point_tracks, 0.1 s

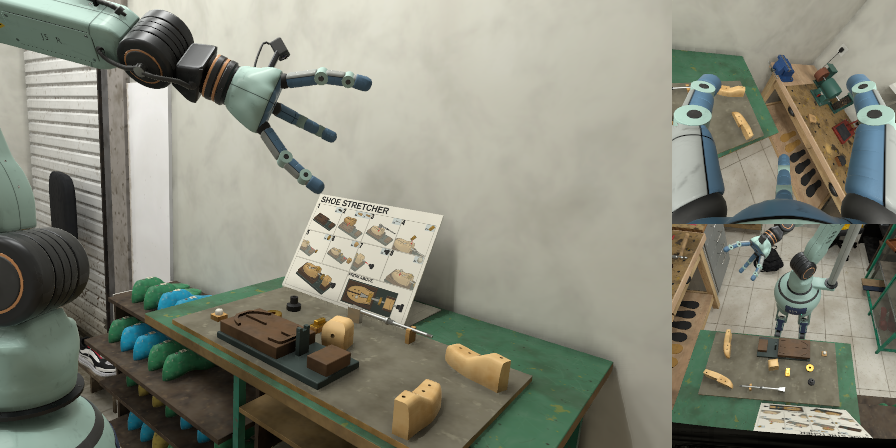R -2 -122 656, 90 40 17, 11 17 -98, 142, tips 0 -82 147, 71 41 147, -71 41 147. Base. Camera 465, 5 -98 -20
0: (251.5, 94.5, 0.636)
1: (327.5, 134.3, 0.736)
2: (340.4, 133.0, 0.577)
3: (0.000, -0.082, 0.147)
4: (0.071, 0.041, 0.147)
5: (-0.071, 0.041, 0.147)
base: (0.000, 0.000, 0.000)

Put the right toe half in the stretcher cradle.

0: (252.1, 94.7, 0.635)
1: (328.1, 134.6, 0.735)
2: (341.2, 133.5, 0.576)
base: (0.009, -0.032, 0.007)
